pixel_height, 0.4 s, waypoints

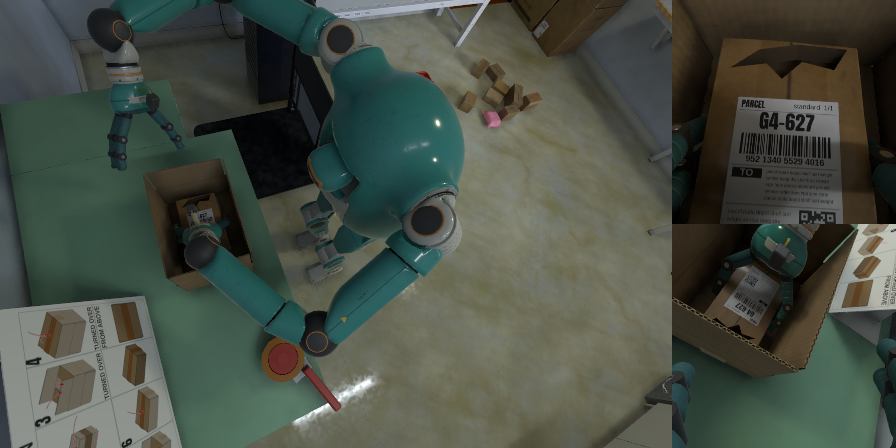R -284 692 393, 17 76 -62, -59 -43 -68, 126, tips 0 -75 146, 12 74 147, -12 74 147. L -193 882 293, -22 81 54, 93 0 37, 99, tips 0 59 146, 12 -56 147, -12 -57 147. Base. Camera 931, 19 92 33, 98 -21 0

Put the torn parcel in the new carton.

R150151239t500501500i500500500m500499500 L202223050500500500499t500501500i500499501m500499501 B500500500
